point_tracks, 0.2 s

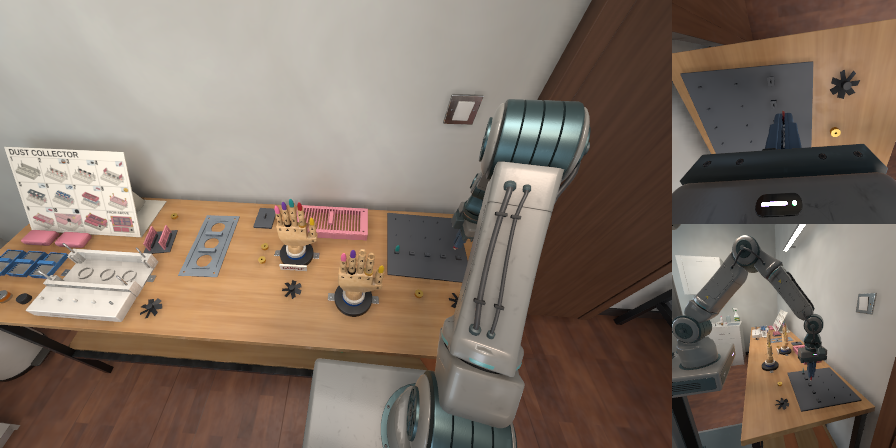R 373 57 835, 0 66 75, -12 75 -66, 2. Base. Camera 785, 0 -66 -75
0: (472.6, 214.7, 0.745)
1: (457.0, 238.7, 0.842)
2: (458.3, 244.5, 0.828)
base: (0.000, 0.000, 0.000)

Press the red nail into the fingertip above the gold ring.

0: (463.3, 212.0, 0.710)
1: (448.3, 237.7, 0.807)
2: (449.4, 243.2, 0.794)
